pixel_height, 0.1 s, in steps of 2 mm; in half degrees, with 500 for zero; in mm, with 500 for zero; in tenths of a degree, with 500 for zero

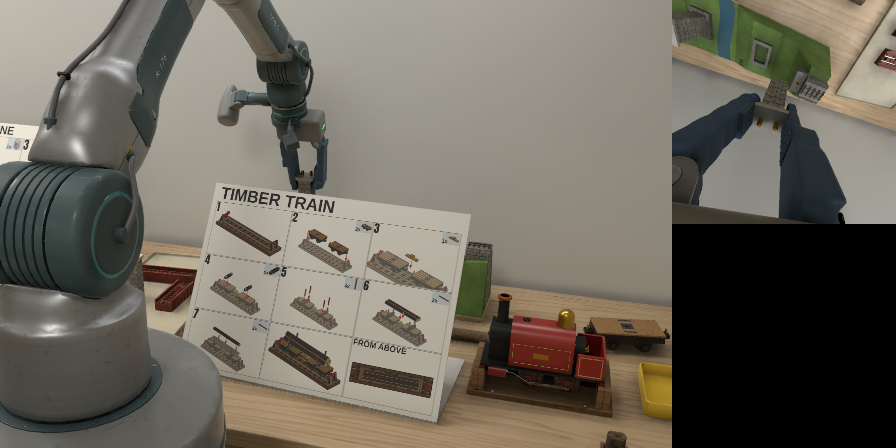R -66 408 1397, 9 95 31, -97 1 25, 31. Base. Camera 1439, 0 33 94, 100 -1 0

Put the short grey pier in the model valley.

R317196502499505500491 B500500500
